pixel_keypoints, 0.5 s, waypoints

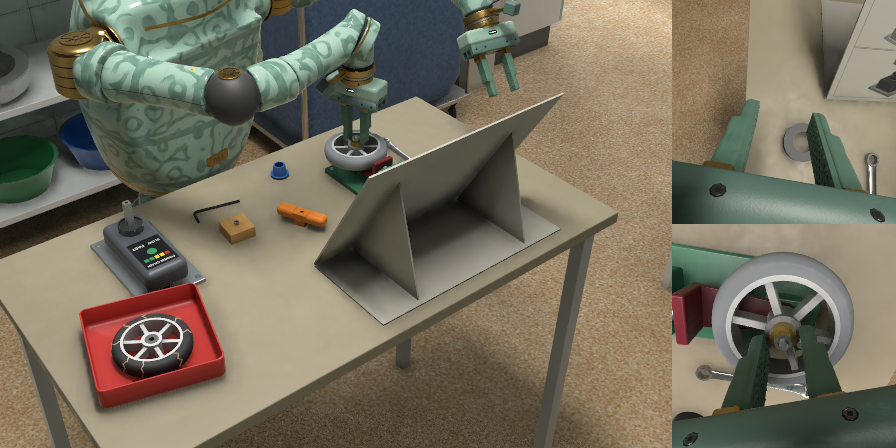R 39 -177 1730, 1 80 60, -86 -30 42, 26. L 329 -269 1740, 30 95 -1, -89 28 -35, 41. Camera 1799, -1 -80 -60

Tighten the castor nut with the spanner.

R518253482537346478498330487 L635204492635300494668285499
